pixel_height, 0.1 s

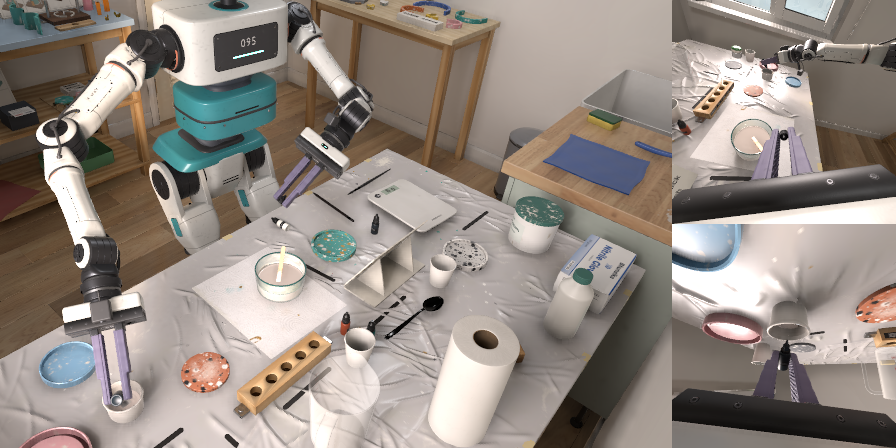R -312 822 572, 31 55 -78, 95 -8 32, 19. L -67 715 1038, -59 57 -57, -80 -35 49, 16. Base. Camera 903, 5 60 80, 100 -8 0

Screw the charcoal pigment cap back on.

R117394082500500500499 L282198188500500500498 B500500500
